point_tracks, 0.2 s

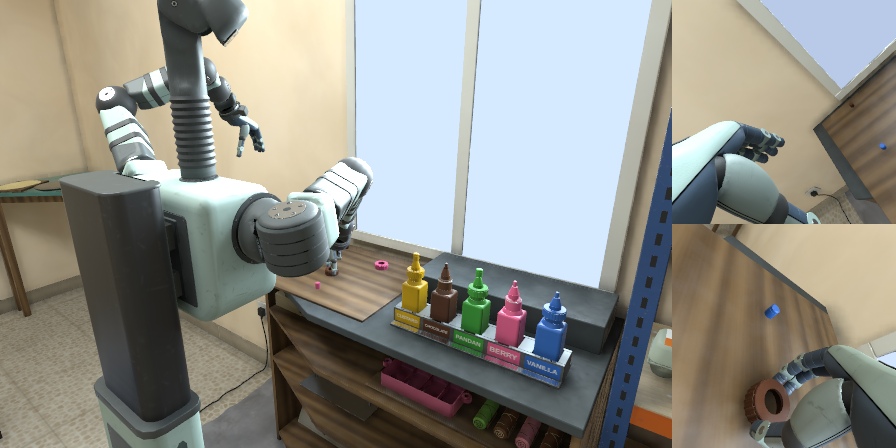R -11 139 1362, 2 95 32, -20 -31 93, 36, tips 13 15 104, 20 63 105, 5 63 105, -8 34 48. L -249 -212 1276, 2 95 32, -50 29 -82, 81, tips 13 10 103, 18 -89 104, 3 -89 105, -11 -90 102. Base. Camera 593, -2 -95 -32
0: (330.6, 231.3, 1.324)
1: (333.2, 271.3, 1.336)
2: (329.7, 264.1, 1.388)
3: (0.013, 0.015, 0.104)
4: (0.020, 0.063, 0.105)
5: (0.005, 0.063, 0.105)
6: (-0.008, 0.034, 0.048)
10: (246.2, 107.8, 1.237)
11: (238.0, 152.9, 1.235)
12: (260.8, 147.7, 1.317)
13: (0.013, 0.010, 0.103)
14: (0.018, -0.089, 0.104)
15: (0.003, -0.089, 0.105)
16: (-0.011, -0.090, 0.102)
base: (0.000, 0.000, 0.000)

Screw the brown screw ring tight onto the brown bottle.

0: (337.1, 227.8, 1.302)
1: (339.4, 267.5, 1.321)
2: (336.0, 262.3, 1.358)
3: (0.014, 0.027, 0.102)
4: (0.019, 0.056, 0.104)
5: (0.005, 0.056, 0.104)
6: (-0.008, 0.035, 0.048)
10: (246.3, 107.7, 1.237)
11: (238.1, 152.9, 1.234)
12: (260.9, 147.7, 1.316)
